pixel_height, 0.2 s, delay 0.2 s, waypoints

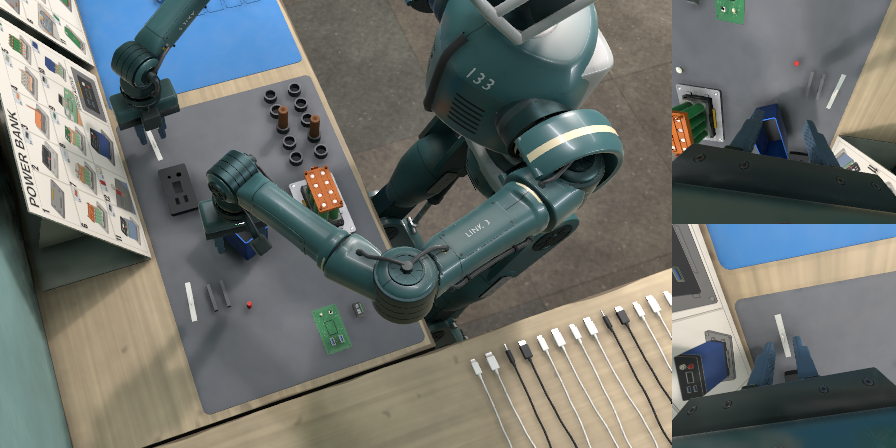R -266 1395 923, 0 100 1, 91 -1 41, 26. L -87 1323 669, 1 100 0, -96 1 -29, 56. Base. Camera 1432, 5 88 47, 100 -6 0

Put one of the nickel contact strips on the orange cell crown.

R151133037501500499500 L198282064499504501500 B499500500
